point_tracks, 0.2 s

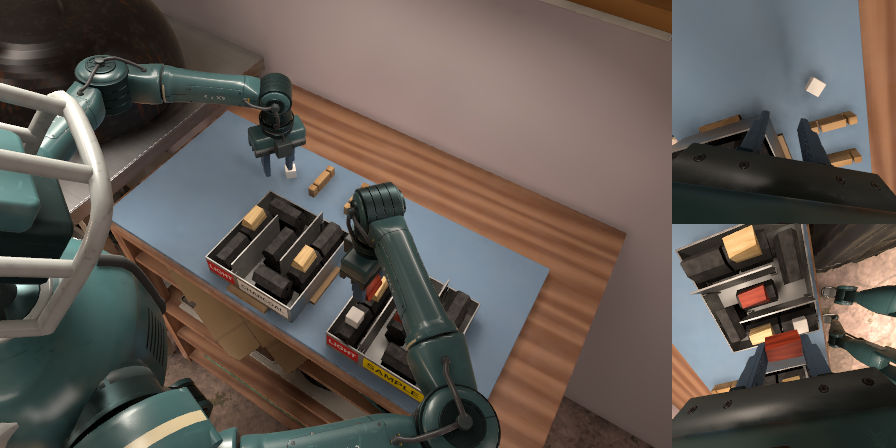R 56 102 877, -1 60 80, -60 64 -49, 45. L -128 -127 1137, -7 57 82, 91 -31 29, 41. Base. Camera 944, 1 -60 -80
0: (372.4, 242.3, 0.781)
1: (378.1, 269.5, 0.893)
2: (356.7, 295.8, 0.861)
10: (275.9, 126.9, 1.039)
11: (289.9, 162.1, 1.146)
12: (264.3, 169.7, 1.129)
base: (0.000, 0.000, 0.000)

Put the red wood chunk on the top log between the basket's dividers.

0: (346.5, 224.6, 0.803)
1: (354.2, 253.4, 0.915)
2: (334.6, 277.0, 0.885)
10: (279.7, 122.6, 1.064)
11: (294.6, 158.9, 1.169)
12: (268.7, 164.6, 1.155)
